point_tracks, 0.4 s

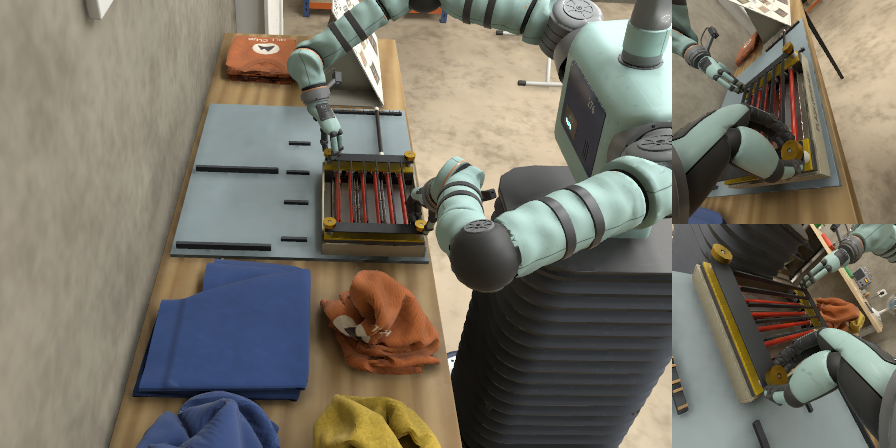R -15 -162 1477, -5 75 66, 47 60 -65, 22, tips 12 21 105, 20 55 105, 6 56 106. L 169 1 1301, -3 75 66, 46 60 -66, 23, tips 13 -23 104, 20 -58 105, 7 -60 104. Base. Camera 927, 5 -75 -66
0: (330.9, 104.4, 1.398)
1: (324.0, 146.1, 1.490)
2: (332.5, 155.9, 1.463)
3: (0.012, 0.021, 0.105)
4: (0.020, 0.055, 0.105)
5: (0.006, 0.056, 0.106)
10: (427.9, 175.3, 1.222)
11: (426.2, 230.3, 1.287)
12: (414.3, 217.3, 1.315)
13: (0.013, -0.023, 0.104)
14: (0.020, -0.058, 0.105)
15: (0.007, -0.060, 0.104)
base: (0.000, 0.000, 0.000)

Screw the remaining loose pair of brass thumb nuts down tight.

0: (330.4, 105.4, 1.399)
1: (325.7, 148.9, 1.486)
2: (330.4, 154.7, 1.470)
3: (0.014, 0.036, 0.100)
4: (0.019, 0.048, 0.103)
5: (0.005, 0.049, 0.103)
10: (426.0, 176.3, 1.223)
11: (421.2, 228.3, 1.294)
12: (415.0, 221.1, 1.310)
13: (0.015, -0.042, 0.098)
14: (0.019, -0.050, 0.103)
15: (0.005, -0.052, 0.102)
